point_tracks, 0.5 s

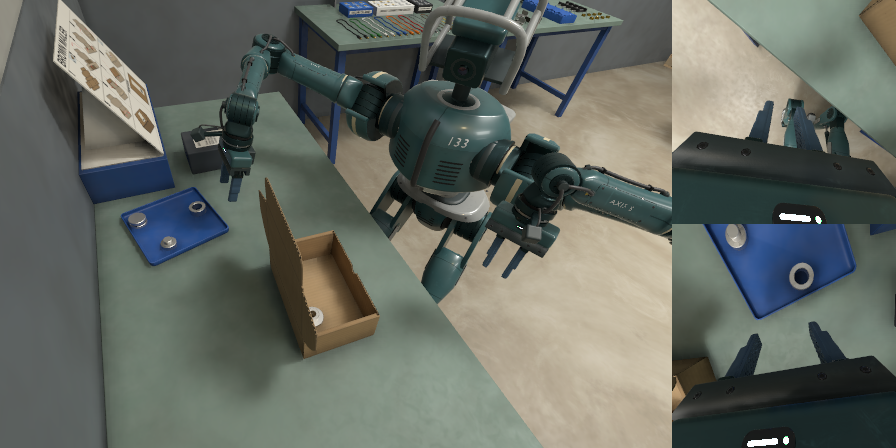R -268 -91 933, -31 75 58, -44 -66 61, 67. L 322 83 744, -22 79 57, -77 -50 40, 30. Base. Camera 717, 9 -70 -71
0: (235.1, 144.3, 0.863)
1: (232.5, 197.1, 0.907)
2: (223.2, 176.3, 0.960)
10: (527.4, 216.6, 0.676)
11: (485.1, 258.2, 0.754)
12: (508.6, 271.8, 0.734)
base: (0.000, 0.000, 0.000)

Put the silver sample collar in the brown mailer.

0: (199.6, 146.9, 0.877)
1: (199.1, 198.9, 0.920)
2: (190.1, 178.5, 0.971)
10: (527.4, 216.6, 0.676)
11: (485.1, 258.3, 0.754)
12: (508.6, 271.9, 0.734)
